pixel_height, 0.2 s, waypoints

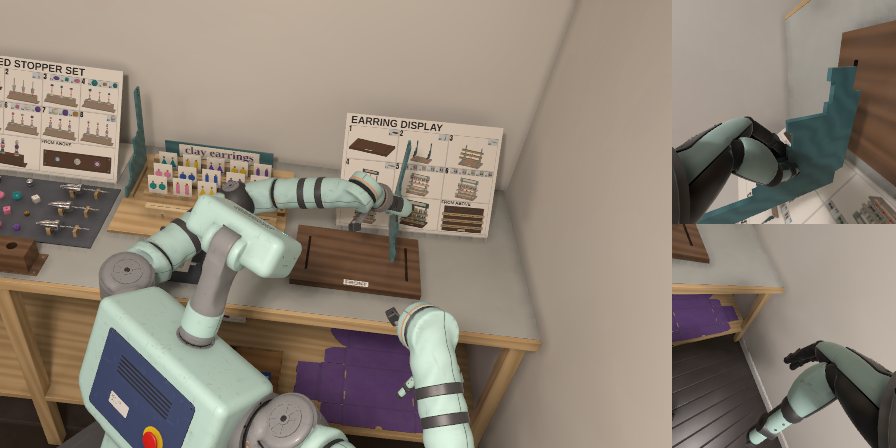R 258 894 614, -25 97 -9, 91 26 33, 81, tips 13 -10 103, 18 89 104, 3 90 105. L 257 935 1155, 8 67 74, -99 -2 13, 1, tips 13 -32 104, 17 -46 106, 3 -46 105. Base. Camera 1089, 7 65 76, 99 -11 0

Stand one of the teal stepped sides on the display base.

R424391195 L409221131501501499499t502487495i499509497m500504498 B500500500
